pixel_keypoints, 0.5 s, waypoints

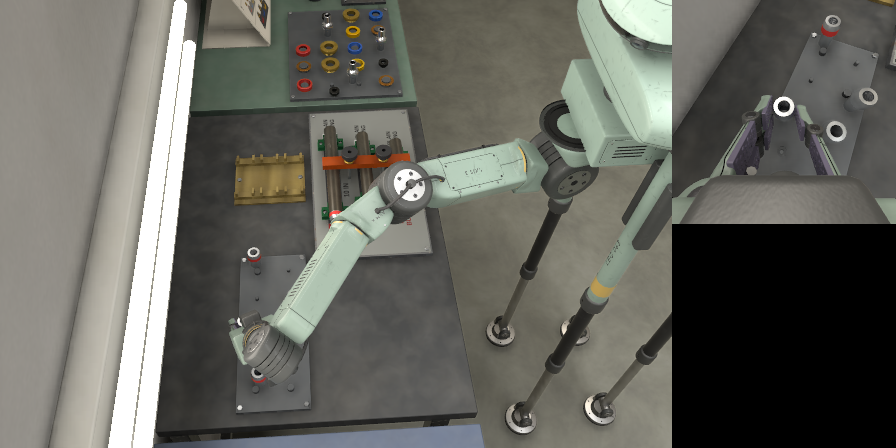R -170 196 1243, -30 -2 95, 89 -36 27, 28. Base. Camera 1165, -1 -60 -80

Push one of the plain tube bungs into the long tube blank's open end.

R445468561433508552442505546
